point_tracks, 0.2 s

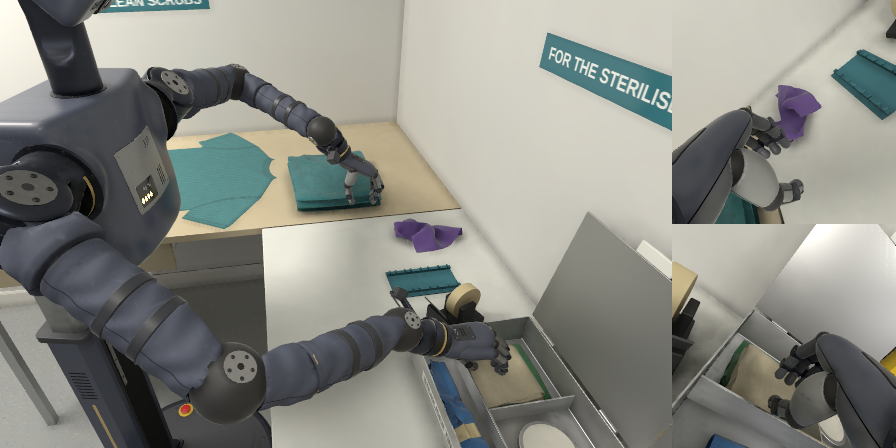R 280 261 851, 42 72 56, 89 -44 -11, 20, tips 15 29 124, 21 64 125, 4 64 125, -12 65 122, -27 67 109. L 72 -67 1207, 1 83 55, -99 7 -8, 41, tips 16 -19 124, 21 -75 125, 3 -75 125, -13 -76 121, -27 -78 109. Base. Camera 1611, -1 -83 -56
0: (465.5, 322.6, 0.784)
1: (471.8, 363.9, 0.853)
2: (491.4, 355.5, 0.848)
3: (0.015, 0.029, 0.124)
4: (0.021, 0.064, 0.125)
5: (0.004, 0.064, 0.125)
6: (-0.012, 0.065, 0.122)
7: (-0.027, 0.067, 0.109)
10: (362.6, 157.9, 1.141)
11: (350.5, 199.1, 1.205)
12: (372.8, 197.5, 1.210)
13: (0.016, -0.019, 0.124)
14: (0.021, -0.075, 0.125)
15: (0.003, -0.075, 0.125)
16: (-0.013, -0.076, 0.121)
17: (-0.027, -0.078, 0.109)
base: (0.000, 0.000, 0.000)

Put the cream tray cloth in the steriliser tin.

0: (462.1, 318.8, 0.777)
1: (467.9, 360.8, 0.847)
2: (487.6, 352.5, 0.842)
3: (0.015, 0.030, 0.124)
5: (0.004, 0.065, 0.125)
7: (-0.027, 0.067, 0.110)
10: (362.5, 157.9, 1.141)
11: (350.4, 199.1, 1.205)
12: (372.9, 197.5, 1.210)
13: (0.016, -0.018, 0.125)
14: (0.021, -0.075, 0.126)
